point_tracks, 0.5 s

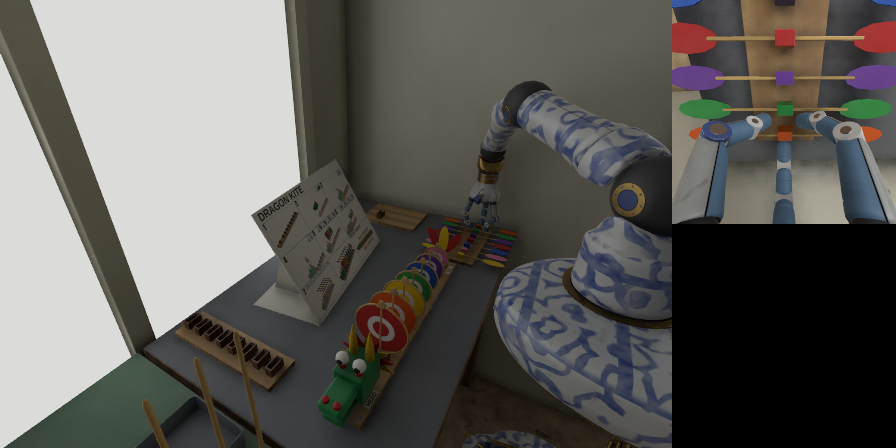R 475 2 1167, 0 91 41, -43 -37 82, 34, tips 0 -25 146, 21 12 147, -22 13 146. Base. Camera 592, -4 -89 -46
0: (484.5, 189.1, 1.117)
1: (484.6, 226.6, 1.145)
2: (472.2, 220.6, 1.189)
3: (0.000, -0.025, 0.146)
4: (0.021, 0.012, 0.147)
5: (-0.022, 0.013, 0.146)
base: (0.000, 0.000, 0.000)

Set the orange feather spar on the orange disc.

0: (484.5, 189.4, 1.118)
1: (483.5, 226.4, 1.149)
2: (473.0, 221.3, 1.186)
3: (0.000, -0.021, 0.146)
4: (0.017, 0.010, 0.147)
5: (-0.018, 0.011, 0.146)
